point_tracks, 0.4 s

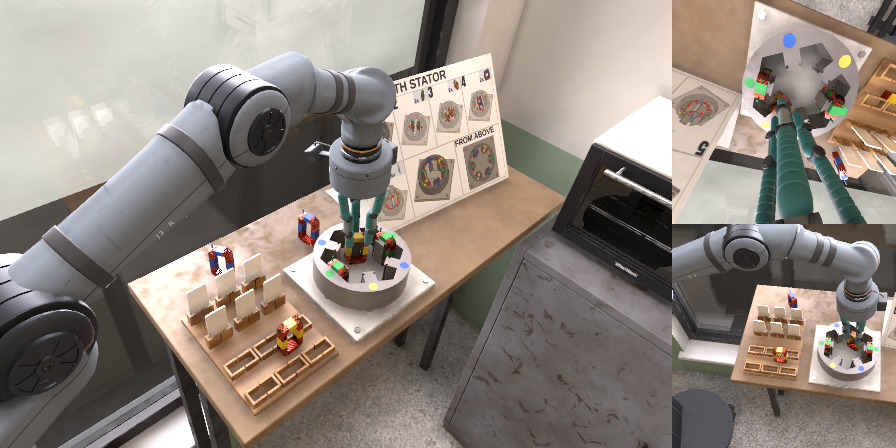R 40 21 924, 1 68 73, 19 72 -67, 25. Base. Camera 727, 6 -74 -67
0: (358.6, 186.7, 0.837)
1: (354.1, 225.5, 0.940)
2: (359.5, 243.4, 0.909)
base: (0.000, 0.000, 0.000)

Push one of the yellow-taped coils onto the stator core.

0: (356.6, 183.3, 0.844)
1: (352.9, 223.9, 0.944)
2: (357.0, 237.7, 0.920)
